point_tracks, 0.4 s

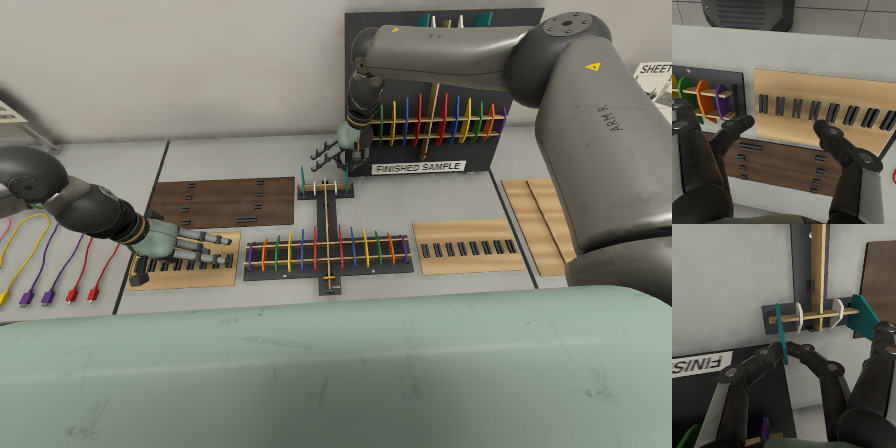R 33 -166 739, -14 54 83, -99 -3 -15, 0, tips 0 -8 144, 23 97 134, 0 7 146, -23 98 133. L -351 78 602, 14 44 89, -99 11 10, 69, tips 0 44 145, 23 -101 131, 0 -42 147, -23 -102 129. Base. Camera 683, 0 -45 -90
0: (355.1, 130.6, 0.640)
1: (349.8, 165.7, 0.740)
2: (343.1, 165.3, 0.737)
3: (0.000, -0.008, 0.144)
4: (0.023, 0.097, 0.134)
5: (0.000, 0.007, 0.146)
6: (-0.023, 0.098, 0.133)
10: (145.8, 236.0, 0.495)
11: (169.0, 257.7, 0.607)
12: (204.1, 254.0, 0.598)
13: (0.000, 0.044, 0.145)
14: (0.023, -0.101, 0.131)
15: (0.000, -0.042, 0.147)
16: (-0.023, -0.102, 0.129)
base: (0.000, 0.000, 0.000)

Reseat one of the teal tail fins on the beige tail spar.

0: (356.8, 128.8, 0.612)
1: (350.6, 162.4, 0.719)
2: (343.6, 162.0, 0.716)
3: (0.000, 0.011, 0.133)
4: (0.023, 0.087, 0.140)
5: (0.000, -0.023, 0.127)
6: (-0.023, 0.089, 0.140)
10: (145.8, 236.1, 0.495)
11: (168.8, 257.9, 0.606)
12: (204.2, 254.1, 0.597)
13: (0.000, 0.045, 0.145)
14: (0.023, -0.103, 0.129)
15: (0.000, -0.043, 0.147)
16: (-0.023, -0.102, 0.130)
